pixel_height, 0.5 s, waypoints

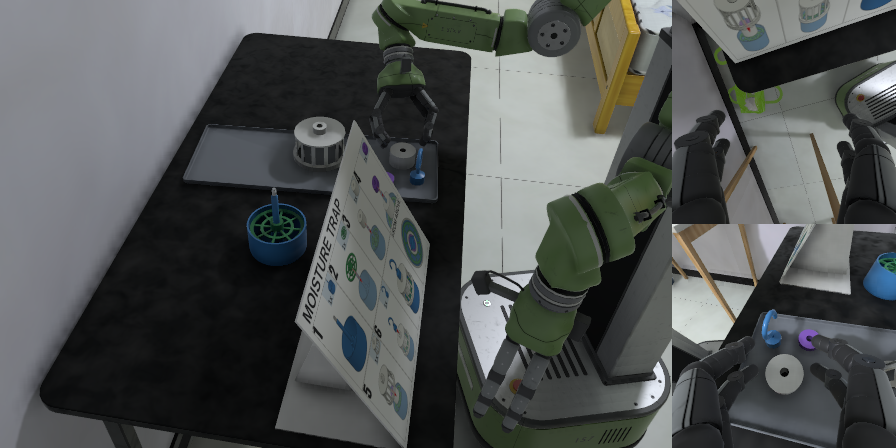R 140 755 1039, 7 64 -77, -100 0 -9, 63, tips 18 -40 147, 18 39 147, -18 39 147, -18 -39 147. L 230 708 469, -13 99 -3, 46 9 88, 126, tips 18 74 147, 18 -74 147, -18 -74 147, -18 74 147. Base. Camera 823, 0 69 72, 100 -1 0

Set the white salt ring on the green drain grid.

R403149041500500500501t500501500i500500500m500500500r500500500 L511371114 B500500500
